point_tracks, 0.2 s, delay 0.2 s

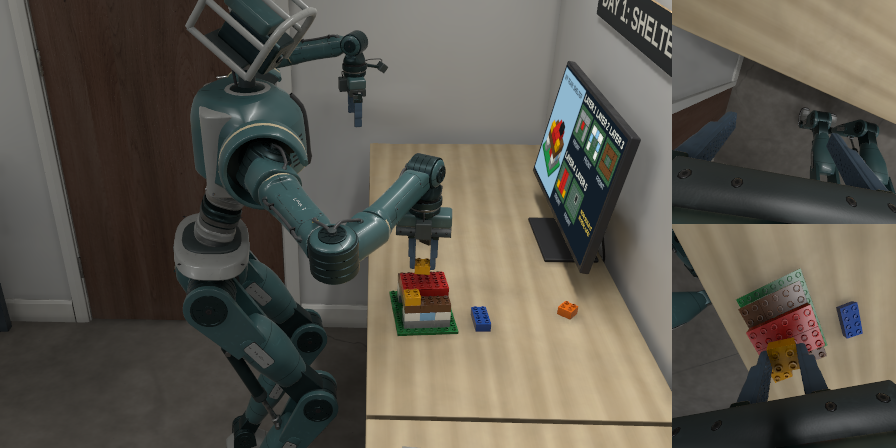R 181 80 1547, 2 89 46, 99 4 -14, 31. L 54 -312 2130, 2 88 48, 13 47 -87, 110. Base. Camera 934, -1 -88 -47
0: (423.5, 210.0, 1.491)
1: (409.5, 260.7, 1.551)
2: (433.9, 262.0, 1.544)
10: (353.6, 73.8, 2.073)
11: (357.3, 122.4, 2.073)
12: (350.5, 107.0, 2.187)
base: (0.000, 0.000, 0.000)

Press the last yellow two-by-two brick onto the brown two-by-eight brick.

0: (407.3, 204.4, 1.541)
1: (400.8, 254.3, 1.597)
2: (410.7, 254.0, 1.597)
10: (353.7, 73.8, 2.073)
11: (357.4, 122.4, 2.073)
12: (350.5, 107.0, 2.187)
